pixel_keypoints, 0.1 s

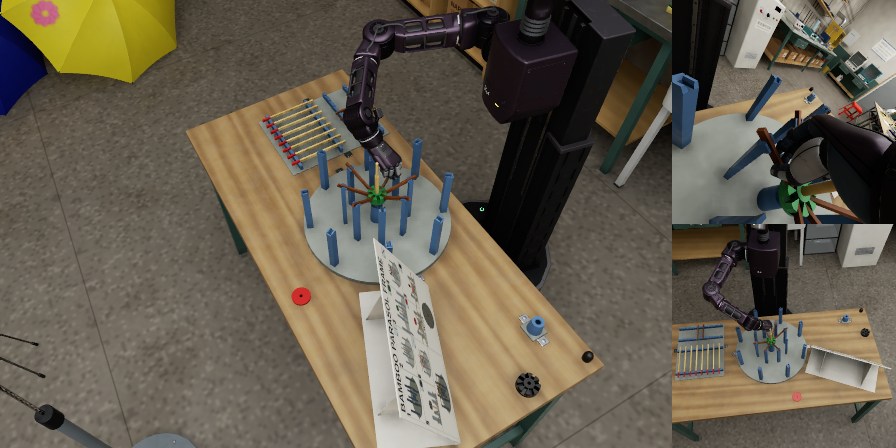R 155 -146 1528, 8 54 84, 76 51 -41, 6, tips 12 30 105, 21 48 106, 5 48 106, -8 34 51, -18 34 46. Base. Camera 1310, -6 -58 -81

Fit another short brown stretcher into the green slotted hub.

R553380500548418502558426499t500496500i500506500m500504500r500500502l500500501 B500500500
